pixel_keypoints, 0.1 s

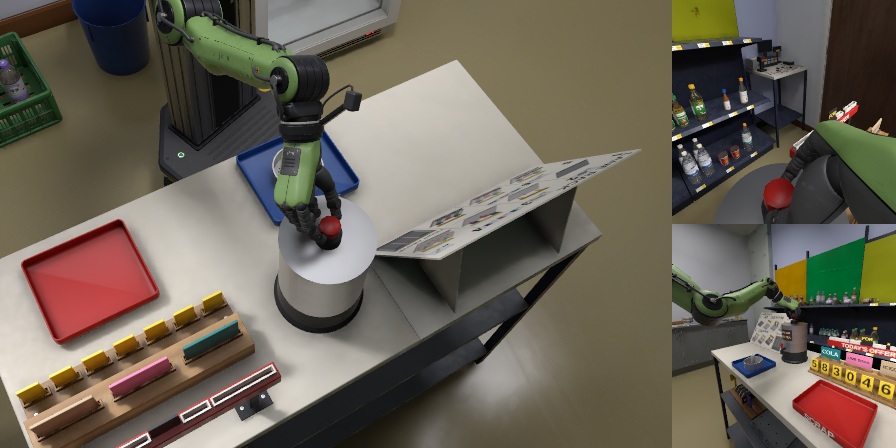R -12 1 1073, 41 65 64, -49 75 -45, 16, tips 15 26 125, 15 70 126, 6 43 74, -10 40 66. Base. Camera 2058, 9 -47 -88

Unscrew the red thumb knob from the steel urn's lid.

R456417499494492497488507504t502515496i503485496m500500497r500500497 B500500500
